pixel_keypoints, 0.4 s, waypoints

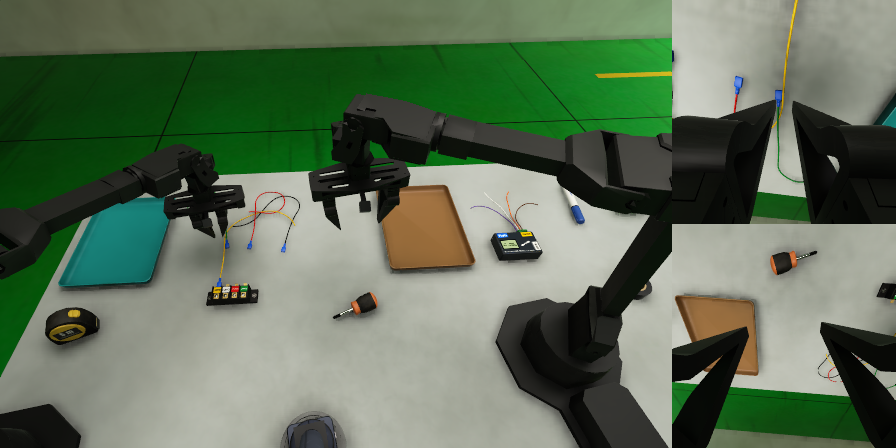R 39 -9 608, 4 63 77, -98 17 -8, 66. L -258 16 767, 0 64 77, -97 17 -14, 15. Camera 1514, 0 -64 -77

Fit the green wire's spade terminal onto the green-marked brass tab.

R522412501546484500497497500 L366436528374498525389493526
